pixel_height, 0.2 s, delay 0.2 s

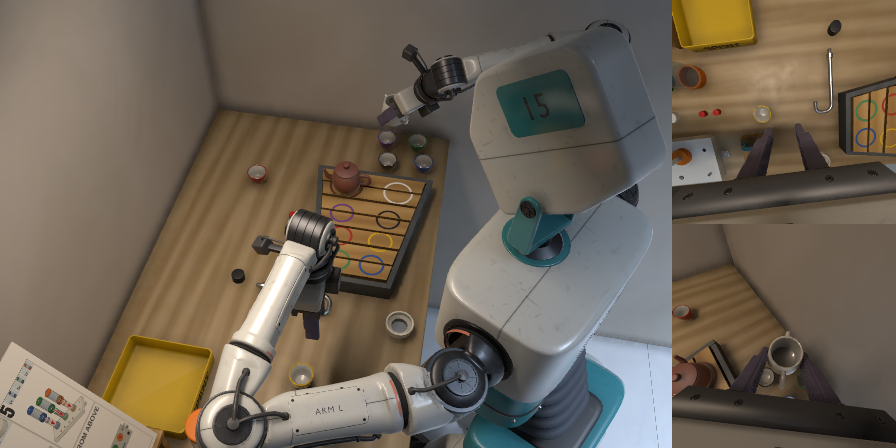R 130 1020 1156, -34 81 48, 81 -1 58, 57. L -44 1022 600, 0 100 0, 17 0 99, 41. Base. Camera 1159, 0 78 63, 100 1 0

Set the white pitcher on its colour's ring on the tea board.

R395142119499459500492 L314320137 B500500500
